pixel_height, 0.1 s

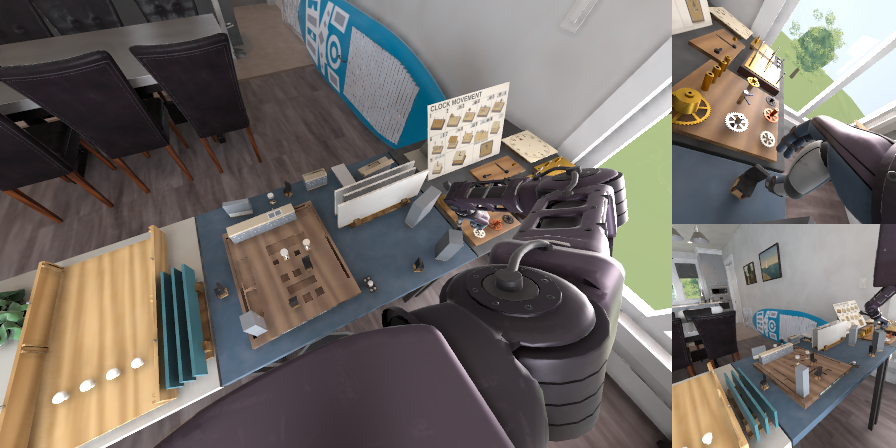R 437 638 399, 6 100 1, 100 -6 5, 31, tips 13 17 105, 19 61 106, 5 61 105, -8 34 56, -18 33 50. Base. Head -25 58. Camera 747, 0 85 53, 100 0 0

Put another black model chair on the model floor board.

R465224103500500500501t500500500i500500500m500501500l500500500 E501500
